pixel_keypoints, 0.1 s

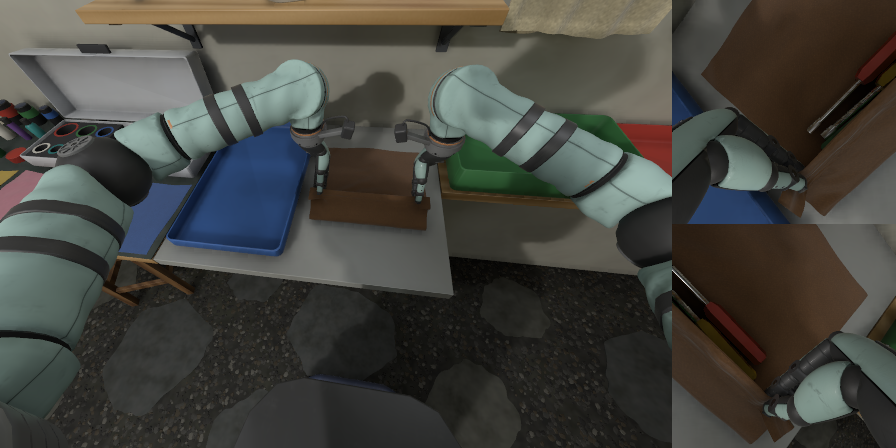R 170 -56 506, -6 92 38, 15 -37 92, 0, tips 12 33 105, 18 41 105, 5 42 106. L -34 -78 529, -5 92 38, -15 37 -92, 0, tips 13 -33 106, 18 -43 106, 2 -40 106. Base. Head 9 41. Camera 455, -4 -55 -83

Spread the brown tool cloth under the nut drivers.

R590367545580457524578454524t505532483i497480490m499490494 L487357542483444523485442523t504463481i497523488m503512492 B500500500 E499500
